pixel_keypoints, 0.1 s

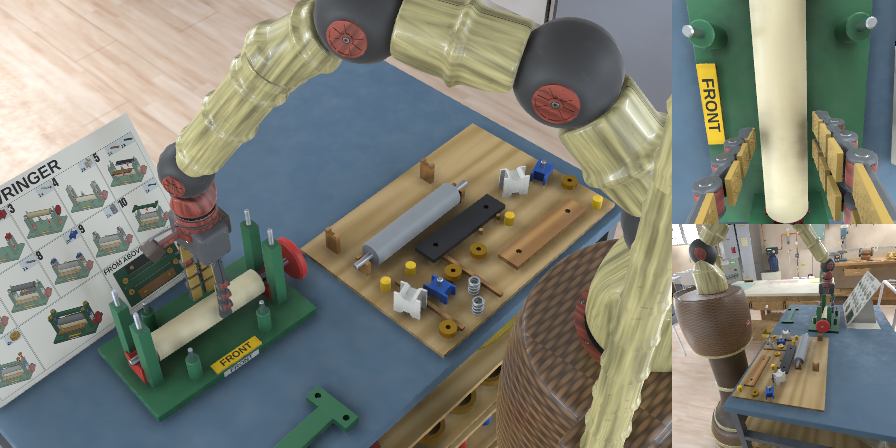R -199 116 1532, 4 70 71, -66 -52 54, 51. Base. Camera 2110, -4 -70 -71

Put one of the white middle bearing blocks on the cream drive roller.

R361499477386596478360560479 B500500500
